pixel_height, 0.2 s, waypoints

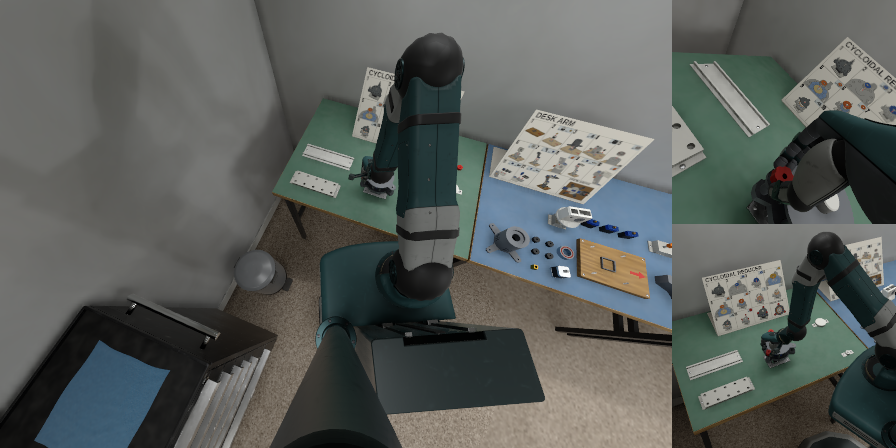R 114 800 525, -11 99 1, 8 -1 100, 16, tips 9 31 124, 18 60 125, 4 65 125. Base. Camera 926, 0 93 36, 100 0 0

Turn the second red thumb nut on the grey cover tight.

R363176126503525517485t512535484i502478490m501485494 B500500500
